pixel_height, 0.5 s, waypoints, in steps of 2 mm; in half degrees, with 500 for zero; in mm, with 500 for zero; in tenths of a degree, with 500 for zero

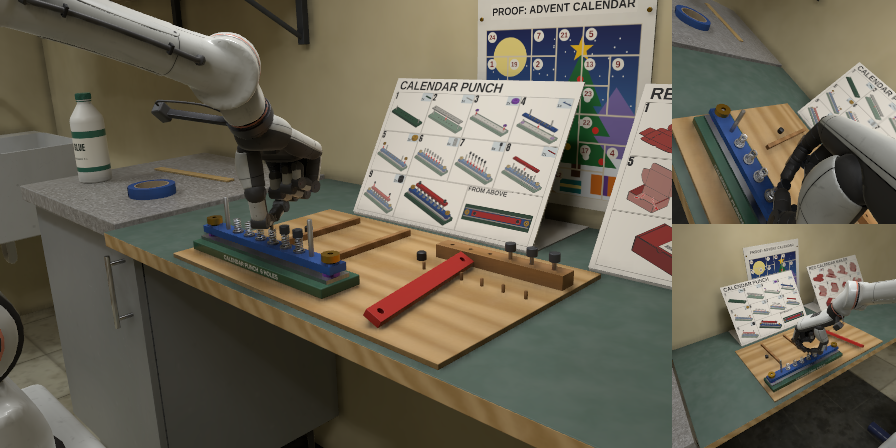R -112 288 1004, 2 100 6, 33 -7 94, 2, tips 25 49 154, 26 81 156, 9 64 89, -14 61 79, -31 60 72. Base. Camera 1229, -1 28 96, 100 5 0

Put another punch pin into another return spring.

R274229466500500500498t501505498i501495498m500499501r500500500l501500500 B500500500
